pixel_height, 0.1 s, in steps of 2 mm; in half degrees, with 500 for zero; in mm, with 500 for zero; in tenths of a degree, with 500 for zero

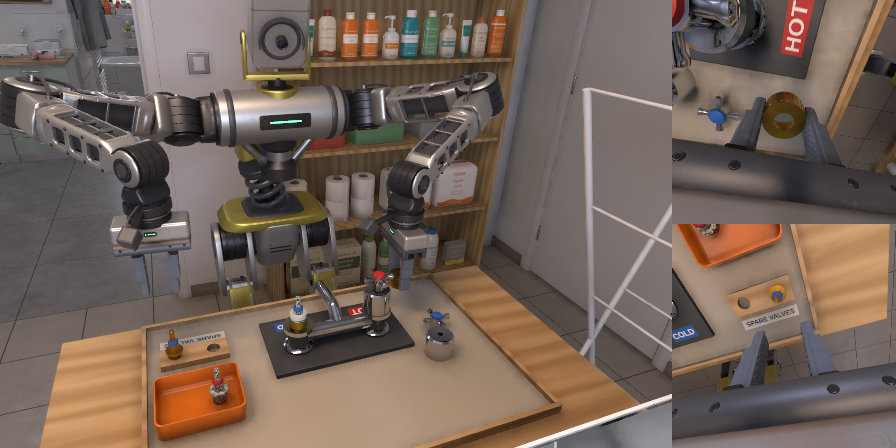R -276 442 654, 0 100 0, -97 0 -26, 36. L 138 516 807, 0 100 0, -30 0 96, 40. Base. Camera 1437, 1 44 90, 100 -2 0

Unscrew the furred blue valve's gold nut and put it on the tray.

R160284497 L403291440500500500461 B500500500
